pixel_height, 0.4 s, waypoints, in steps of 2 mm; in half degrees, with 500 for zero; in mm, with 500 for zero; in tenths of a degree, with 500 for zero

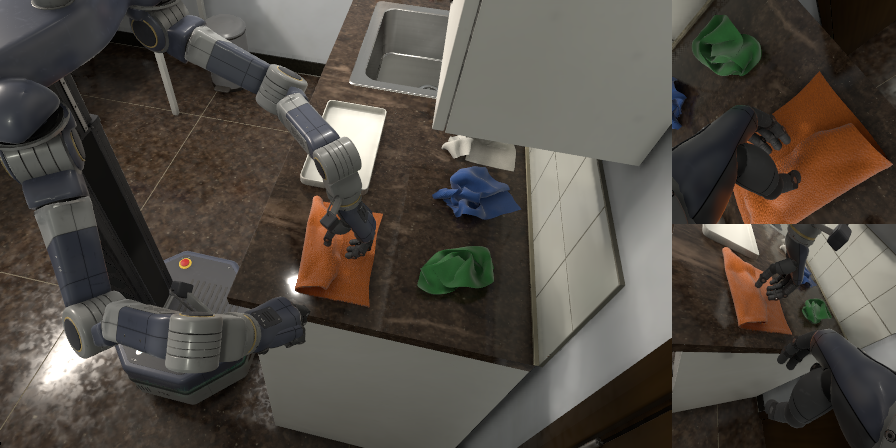R -74 759 349, 6 100 6, 74 -9 67, 50, tips 15 14 124, 24 79 125, 6 79 125, -10 40 66, -22 39 60. L 36 808 575, -41 91 8, -89 -42 19, 37, tips 15 -21 124, 21 -73 125, 4 -73 126, -13 -73 122, -28 -75 109. Base. Camera 1761, 3 79 62, 100 -3 0

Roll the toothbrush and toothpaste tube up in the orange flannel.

R278334501500500500501t500500500i500500500m500500500r500500500l500500500 L342246477497498484505t500504500i500497500m500497500r500497500l500497500 B500500500
